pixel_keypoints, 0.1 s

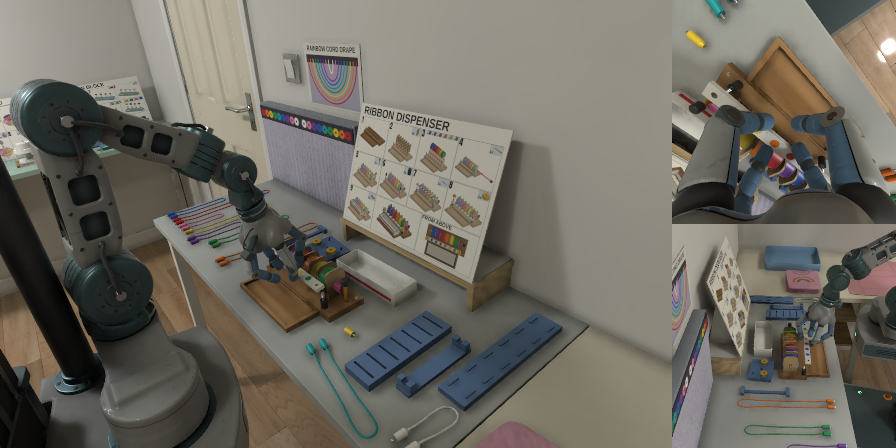R -112 100 962, 30 76 58, -60 -32 74, 39, tips 0 -30 156, 26 0 155, 0 28 156, -35 0 157. Base. Camera 605, -9 -88 -46

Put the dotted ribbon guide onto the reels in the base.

R429507506457574509446560503t500501500i500500500m500498499r508500498 B500500500
